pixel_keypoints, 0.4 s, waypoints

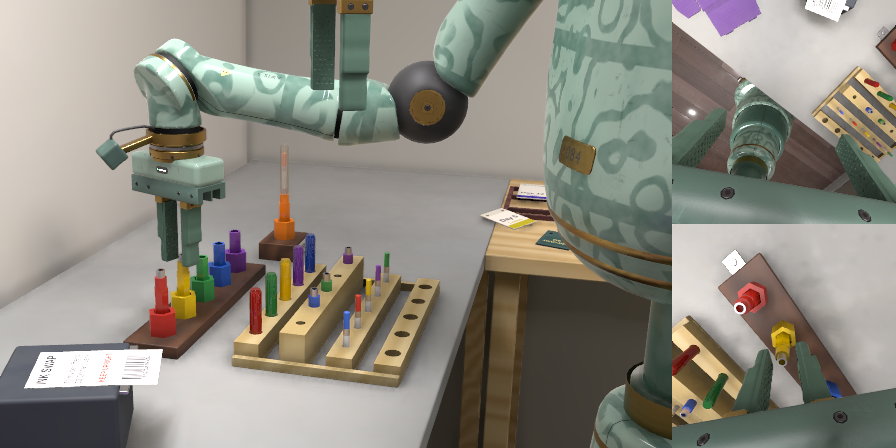R -188 35 1111, -2 96 27, -80 -18 57, 25. L 0 -116 766, -2 96 27, -21 -27 94, 110. Base. Camera 1238, 2 -96 -28

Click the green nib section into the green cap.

R341389499358541497331529500 L501104500 B500500500
